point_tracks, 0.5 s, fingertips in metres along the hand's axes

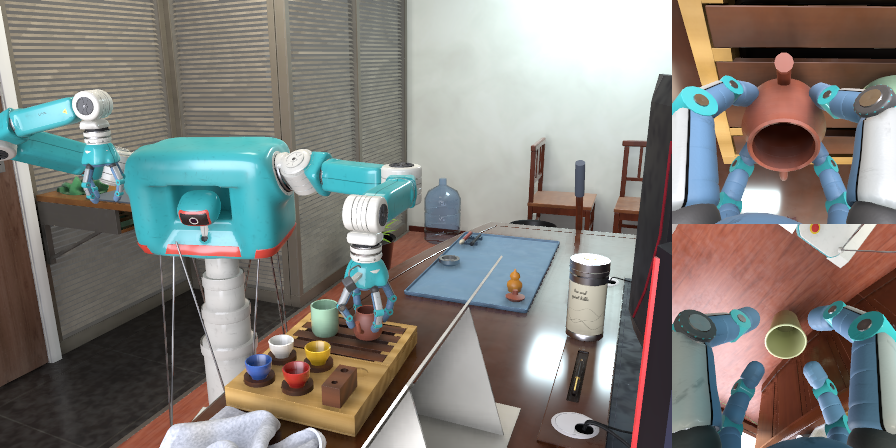R -550 -68 1395, 4 96 27, 89 9 -44, 51, tips 0 -32 123, 32 0 123, 0 32 123, -32 0 123. L 61 186 1133, 3 96 27, -93 13 -34, 53, tips 0 33 122, 33 0 122, 0 -33 123, -33 0 123. Base. Camera 564, -3 -96 -26
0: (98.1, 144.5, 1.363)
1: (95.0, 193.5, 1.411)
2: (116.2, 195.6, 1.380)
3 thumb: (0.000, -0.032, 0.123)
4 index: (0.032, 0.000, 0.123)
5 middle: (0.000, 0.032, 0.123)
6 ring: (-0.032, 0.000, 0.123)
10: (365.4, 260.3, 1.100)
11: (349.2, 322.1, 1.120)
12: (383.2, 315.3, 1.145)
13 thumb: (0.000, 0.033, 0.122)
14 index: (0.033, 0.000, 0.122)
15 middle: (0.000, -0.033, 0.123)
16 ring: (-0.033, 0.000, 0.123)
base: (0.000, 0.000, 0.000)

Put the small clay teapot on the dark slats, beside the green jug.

0: (98.0, 144.6, 1.363)
1: (95.0, 193.5, 1.411)
2: (116.2, 195.6, 1.379)
3 thumb: (0.000, -0.032, 0.124)
10: (365.5, 264.9, 1.104)
11: (352.9, 325.7, 1.127)
12: (379.9, 320.2, 1.147)
13 thumb: (0.000, 0.021, 0.118)
14 index: (0.014, 0.000, 0.116)
15 middle: (0.000, -0.014, 0.116)
16 ring: (-0.014, 0.000, 0.116)
